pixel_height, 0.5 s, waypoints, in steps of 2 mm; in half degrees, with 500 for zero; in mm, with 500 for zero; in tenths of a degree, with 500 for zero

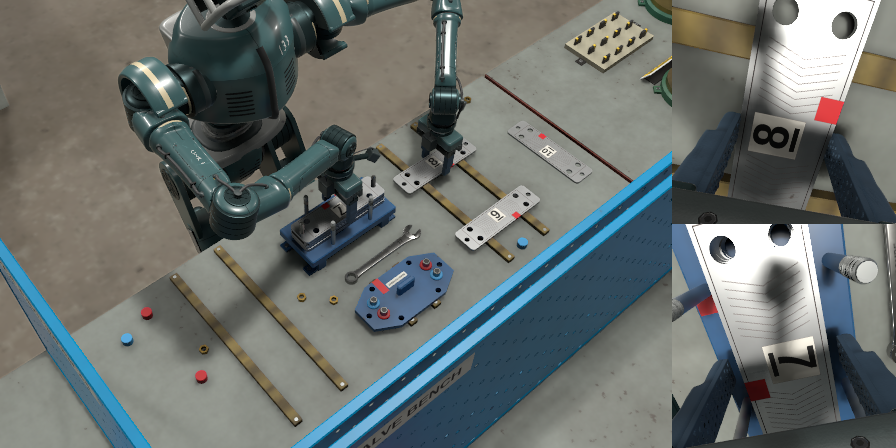R 1 1451 1157, 0 100 -1, 64 -1 -77, 76. L 243 1523 1356, 0 100 0, 63 0 -78, 63. Base. Camera 2364, 0 80 61, 100 0 0

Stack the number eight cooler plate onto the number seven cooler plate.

R357214474501500500460 L430141464500522500490
